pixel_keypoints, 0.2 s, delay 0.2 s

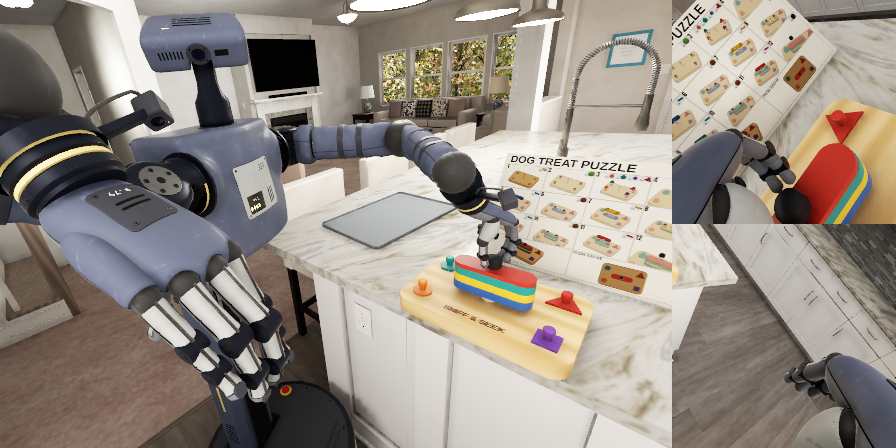R -97 92 254, 9 91 40, 94 6 -35, 96, tips 15 -12 123, 21 106 124, 4 106 125, -13 107 122, -28 104 102. L 327 69 660, 10 92 39, -92 23 -32, 36, tips 15 -21 125, 23 -72 125, 6 -72 125, -10 -40 66, -21 -39 60. Base. Camera 1409, -9 -91 -40

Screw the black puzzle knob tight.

R331457501 L663468498656558485656541515t500494500i500505500m500505500r500500500l500500500 B500500500
